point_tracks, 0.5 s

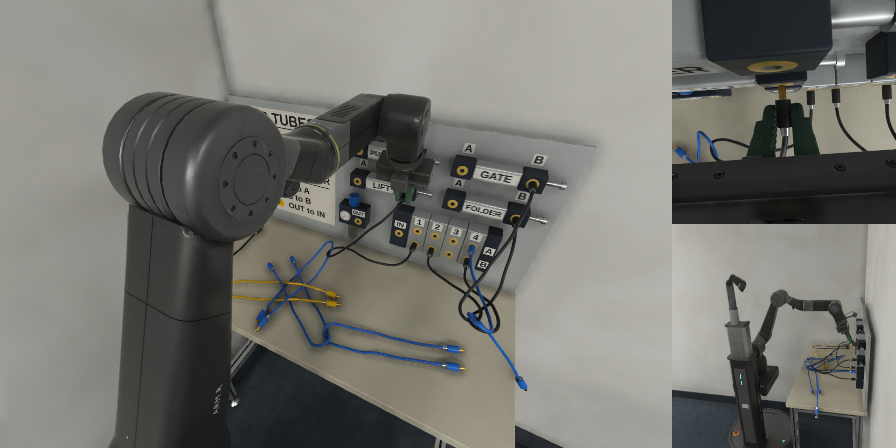R 159 -64 679, 18 51 84, 90 27 -35, 13. Base. Head -63 37. Camera 1417, 0 -80 -60
0: (403.8, 160.7, 0.578)
1: (395.6, 194.1, 0.685)
2: (409.5, 197.5, 0.673)
base: (0.000, 0.000, 0.000)
head: (-1.101, 0.648)

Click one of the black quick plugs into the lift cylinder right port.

0: (404.6, 159.9, 0.580)
1: (399.0, 193.9, 0.685)
2: (407.4, 195.9, 0.678)
head: (-1.098, 0.648)
